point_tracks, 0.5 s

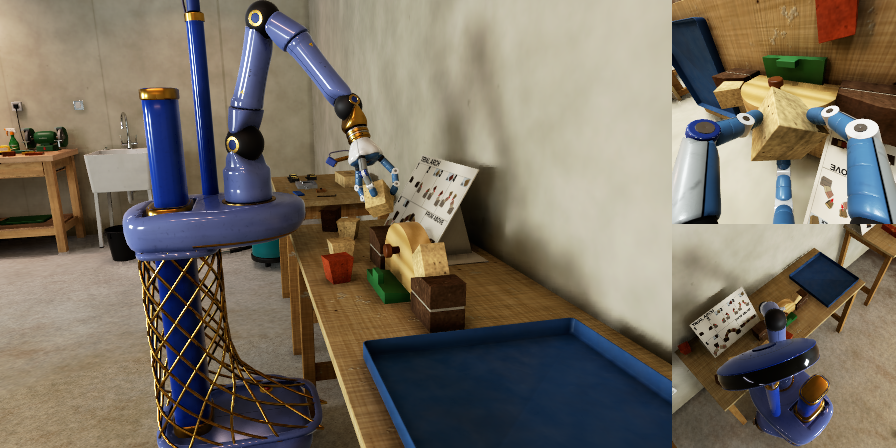R 107 -76 1237, 30 93 -22, 41 8 91, 57, tips 0 -35 145, 33 18 146, -32 18 146. Base. Camera 453, -3 -97 -24
0: (362.6, 150.3, 1.263)
1: (372.1, 190.8, 1.202)
2: (382.2, 195.0, 1.272)
3: (0.000, -0.035, 0.145)
4: (0.033, 0.018, 0.146)
5: (-0.032, 0.018, 0.146)
base: (0.000, 0.000, 0.000)

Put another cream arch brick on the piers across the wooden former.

0: (373.0, 162.5, 1.339)
1: (386.4, 199.0, 1.276)
2: (385.7, 206.0, 1.336)
3: (0.000, -0.017, 0.139)
4: (0.003, 0.004, 0.134)
5: (-0.004, 0.005, 0.135)
